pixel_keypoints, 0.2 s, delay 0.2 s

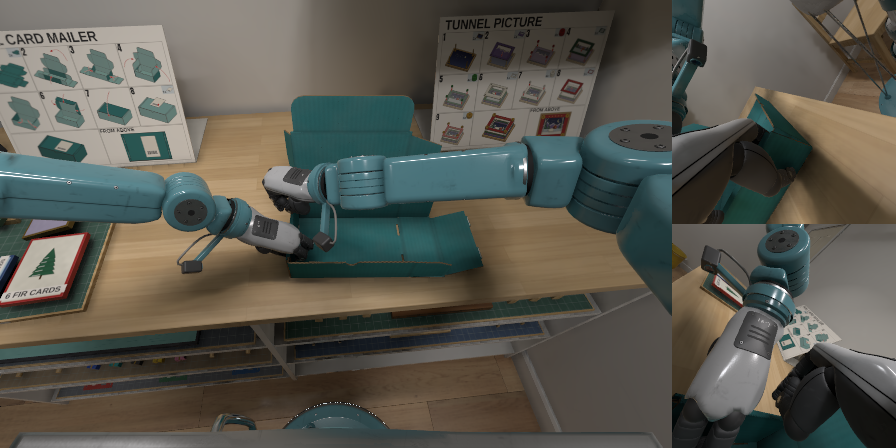R -105 -35 567, -25 35 90, -83 -56 -1, 0, tips 21 44 80, 17 47 124, 6 43 74. L -92 58 583, 8 37 93, -99 -5 11, 3, tips 16 -44 121, 20 -63 124, 4 -62 124. Base. Head 0 54. Camera 535, 0 -58 -81

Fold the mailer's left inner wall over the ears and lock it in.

R451425500t500500500i500501501m500500500 L431511494447541494456542493t503481491i500514495m501509497 B500500500
